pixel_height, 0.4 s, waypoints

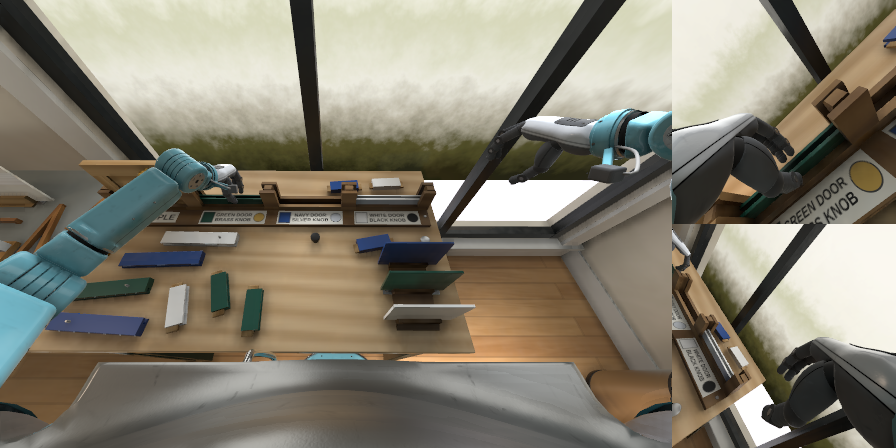R 344 311 352, -7 98 19, -37 -21 91, 48, tips 15 15 124, 23 78 125, 6 79 126. L -303 512 451, -3 100 2, 0 2 -100, 25, tips 16 -26 124, 24 -66 126, 7 -66 126. Base. Head 0 56. Camera 572, 0 83 56, 100 0 0

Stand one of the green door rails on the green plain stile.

R505165261500499500499t500499500i500500500m500500500 L227198093492523491522t499511500i499488499m499487499 B500500500
